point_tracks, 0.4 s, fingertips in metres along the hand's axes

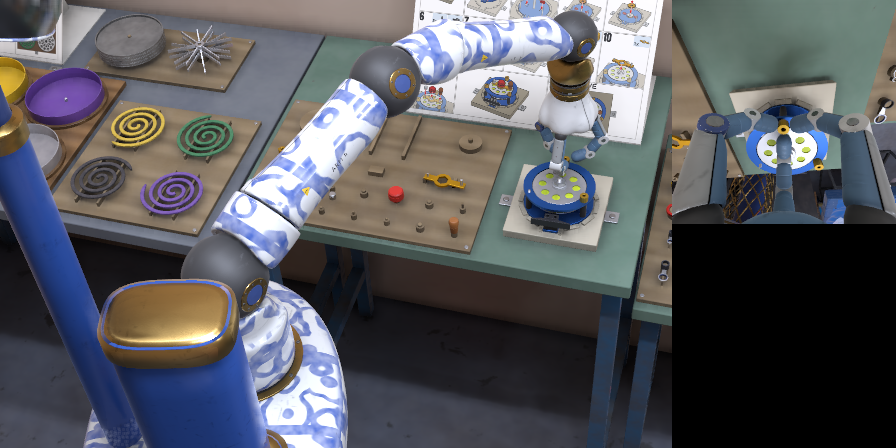R 374 -102 1819, 11 69 71, 57 54 -62, 16, tips 0 -16 132, 14 8 132, -14 8 132. Base. Camera 1317, -10 -69 -71
0: (567.7, 103.9, 1.734)
1: (557.1, 155.0, 1.830)
2: (572.8, 166.3, 1.808)
3 thumb: (0.000, -0.016, 0.132)
4 index: (0.014, 0.008, 0.132)
5 middle: (-0.014, 0.008, 0.132)
base: (0.000, 0.000, 0.000)

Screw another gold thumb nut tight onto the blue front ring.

0: (567.6, 103.7, 1.734)
1: (553.2, 161.5, 1.820)
2: (576.3, 159.4, 1.818)
3 thumb: (0.000, -0.017, 0.133)
4 index: (0.014, 0.009, 0.133)
5 middle: (-0.015, 0.009, 0.133)
